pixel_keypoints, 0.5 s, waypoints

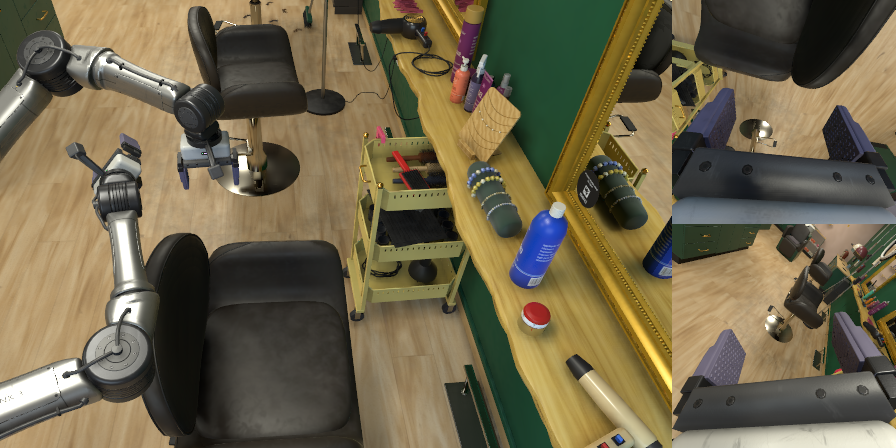R -482 -142 1106, -37 -57 73, 66 -72 -23, 94. L -269 -100 1092, -5 70 71, -98 10 -17, 94. Base. Camera 1008, 5 -70 -71

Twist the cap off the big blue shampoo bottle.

R289468484274423474293373435 L375361492357422509406438476
